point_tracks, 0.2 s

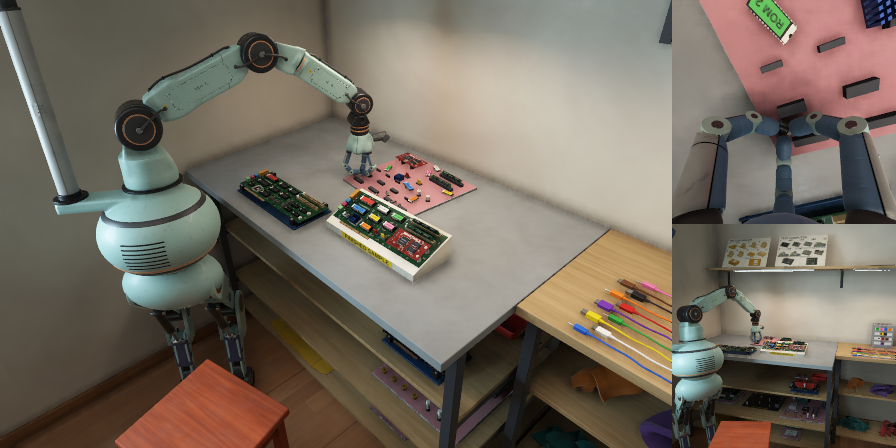R 85 -171 1668, 6 83 55, -28 54 -79, 14, tips 0 -15 133, 13 8 132, -13 7 133. Base. Camera 805, -6 -83 -55
0: (359.1, 139.7, 1.602)
1: (361.3, 170.2, 1.681)
2: (359.0, 174.8, 1.655)
3: (0.000, -0.015, 0.133)
4: (0.013, 0.008, 0.132)
5: (-0.013, 0.007, 0.133)
base: (0.000, 0.000, 0.000)

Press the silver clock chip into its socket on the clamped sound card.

0: (359.1, 139.7, 1.602)
1: (361.1, 170.8, 1.678)
2: (359.3, 174.2, 1.658)
3: (0.000, -0.011, 0.132)
4: (0.009, 0.005, 0.132)
5: (-0.008, 0.005, 0.133)
